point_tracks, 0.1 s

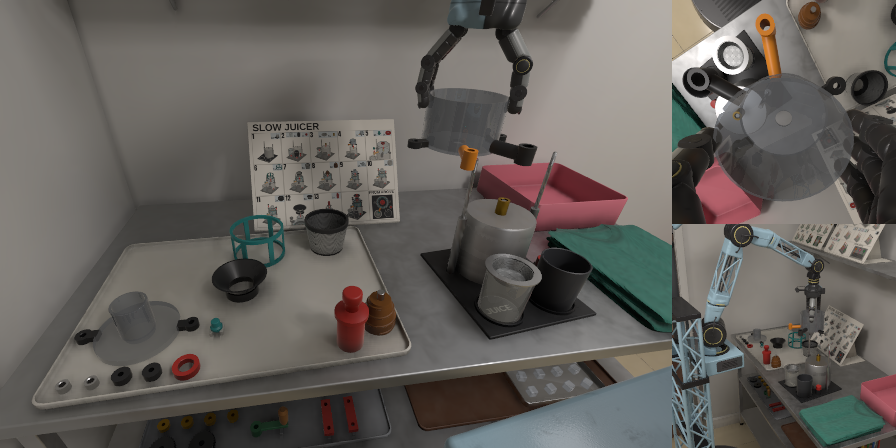R 237 -230 606, -2 86 51, -92 -22 33, 133, tips 0 -80 176, 30 71 179, 0 77 178, -30 71 179. Camera 500, 1 -86 -51
0: (483.2, 17.6, 0.544)
1: (513.0, 99.8, 0.581)
2: (423.8, 91.5, 0.631)
3: (0.000, -0.080, 0.176)
4: (0.030, 0.071, 0.179)
5: (0.000, 0.077, 0.178)
6: (-0.030, 0.071, 0.179)

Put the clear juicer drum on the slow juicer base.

0: (519.9, 14.8, 0.542)
1: (543.3, 96.8, 0.581)
2: (459.9, 90.1, 0.627)
3: (0.000, -0.069, 0.179)
4: (0.030, 0.067, 0.180)
5: (0.000, 0.066, 0.179)
6: (-0.030, 0.067, 0.180)
